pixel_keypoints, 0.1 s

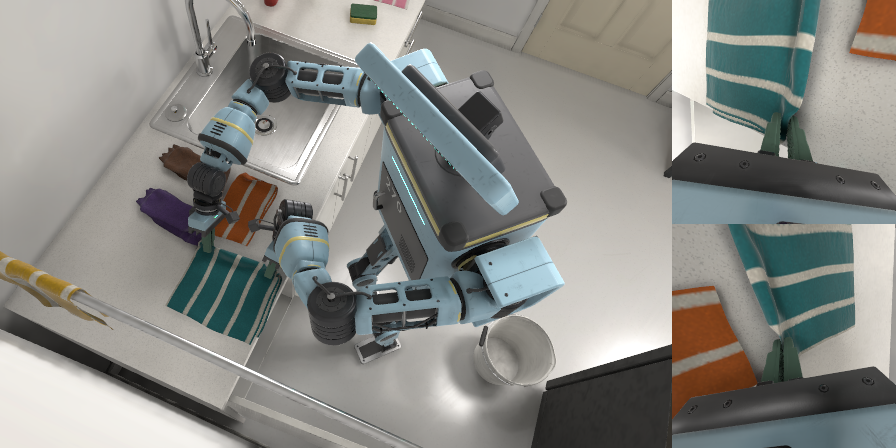R -344 61 1314, -12 82 56, -30 50 -81, 3. L -175 126 1303, -36 71 60, 30 -52 80, 11. Base. Camera 2173, 7 -43 -90

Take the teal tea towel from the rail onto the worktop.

R373477501375530499371534504 L448523501437565499433572504 B500500500
